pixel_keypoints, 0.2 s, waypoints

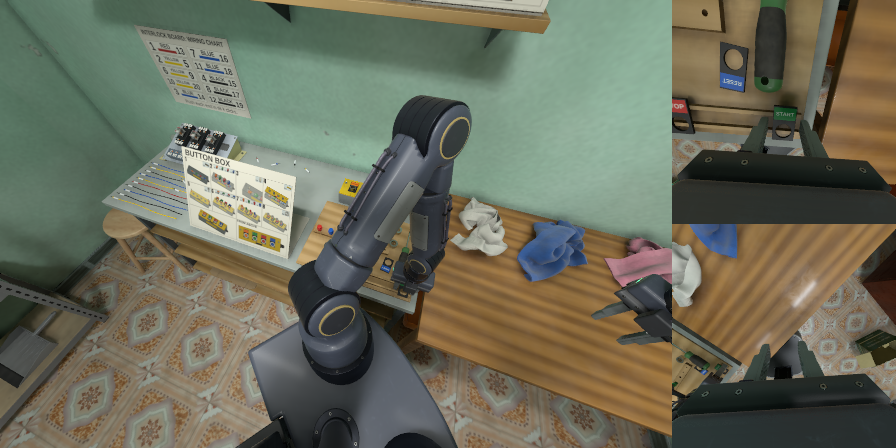R 535 197 466, 0 57 82, 44 74 -51, 39. L 218 205 770, 0 57 82, 94 28 -20, 44. Base. Head 60 55. Camera 1557, 0 -57 -82

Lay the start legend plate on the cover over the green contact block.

R848625500 L577572500575598501558590499 B500500500
